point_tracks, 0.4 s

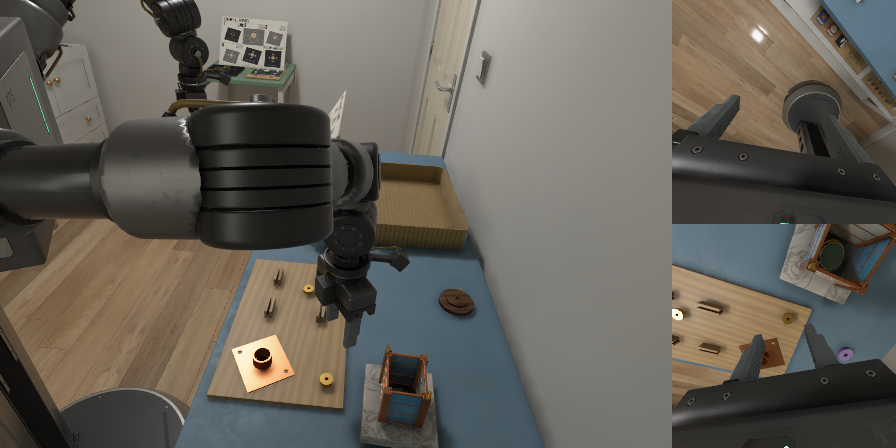R 8 171 679, -6 83 56, 45 52 -73, 53. L -371 -249 1102, -7 83 56, 40 54 -75, 110. Base. Camera 667, 7 -83 -56
0: (345.2, 270.6, 0.612)
1: (330.4, 310.6, 0.706)
2: (350.3, 341.4, 0.653)
10: (192.7, 86.1, 1.035)
11: (202.0, 140.2, 1.053)
12: (195.0, 122.6, 1.150)
base: (0.000, 0.000, 0.000)

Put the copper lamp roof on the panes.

0: (286.3, 279.6, 0.642)
1: (270.9, 320.8, 0.726)
2: (302.6, 342.0, 0.692)
10: (192.8, 86.0, 1.035)
11: (202.1, 140.2, 1.053)
12: (195.1, 122.5, 1.150)
